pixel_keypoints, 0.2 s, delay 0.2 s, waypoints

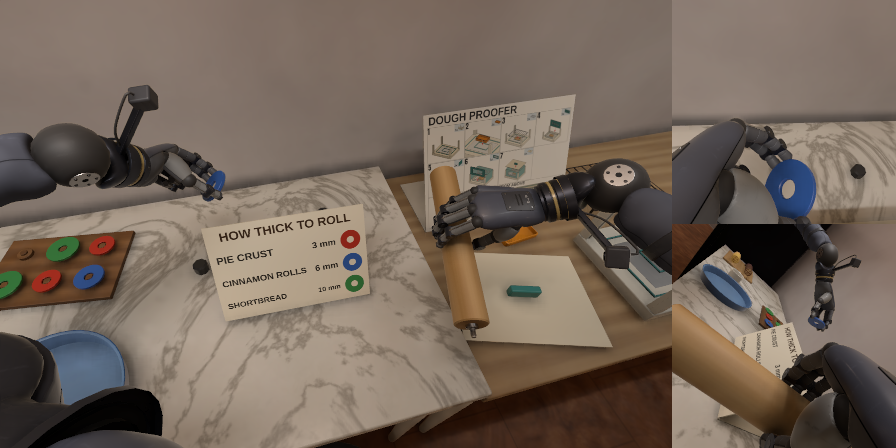R 202 33 551, -40 49 77, -92 -23 -33, 41, tips 15 18 124, 20 75 125, 4 74 125, -12 75 122, -27 73 110. L -224 -73 588, 61 40 68, 42 57 -71, 55, tips 15 -11 125, 24 -81 125, 6 -82 125, -10 -41 60, -22 -40 54. Base. Camera 659, 0 -64 -77

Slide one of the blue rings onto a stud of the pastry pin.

R695436539642506516623480549t499542484i500477494m500486496r500493498l500498500 L369370471441432468433406453t500494500i500502500m500504499r500500500l501500501 B500500499
